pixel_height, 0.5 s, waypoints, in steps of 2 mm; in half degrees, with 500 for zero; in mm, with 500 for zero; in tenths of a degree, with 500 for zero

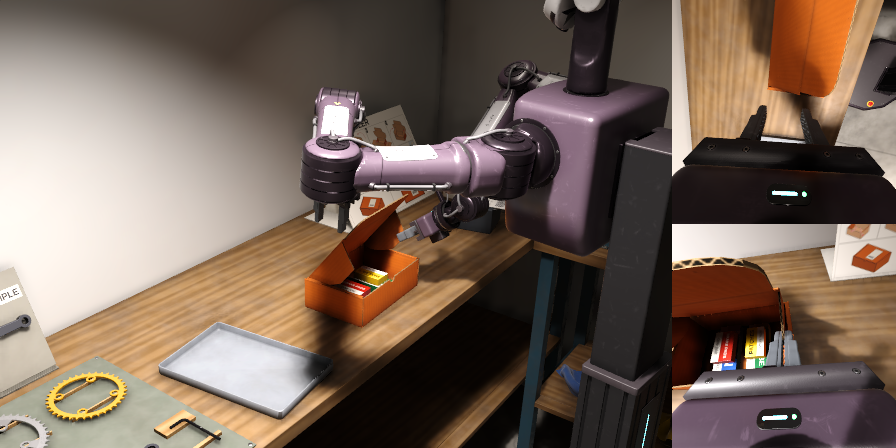R 170 788 1710, -65 59 48, 61 3 79, 2. L -7 672 1530, -5 96 27, 82 19 -54, 49. Base. Camera 1770, 0 41 91, 100 -1 0

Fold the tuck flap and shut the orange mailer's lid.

R403236489500499498498 L353197561492498523511 B500500500
